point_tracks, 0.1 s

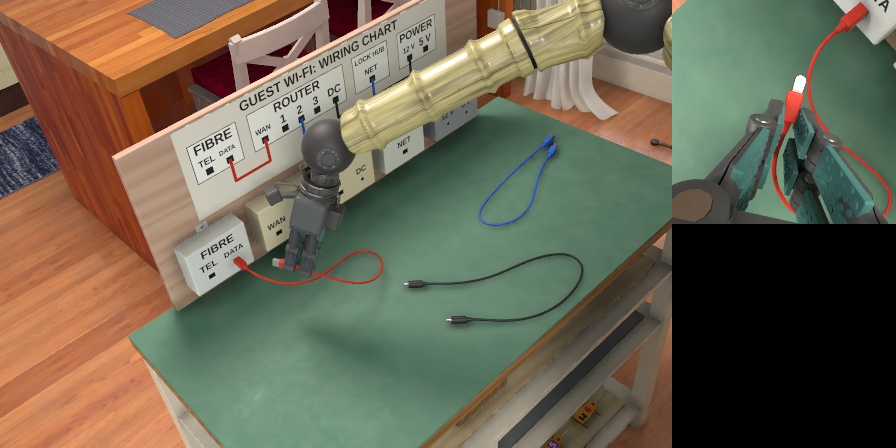R -62 65 1245, -22 80 55, 27 -50 82, 12. Camera 970, -13 -75 -64
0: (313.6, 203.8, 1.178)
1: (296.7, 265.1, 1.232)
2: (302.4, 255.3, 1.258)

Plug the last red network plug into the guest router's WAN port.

0: (328.7, 199.9, 1.203)
1: (301.3, 259.3, 1.245)
2: (305.6, 255.3, 1.263)
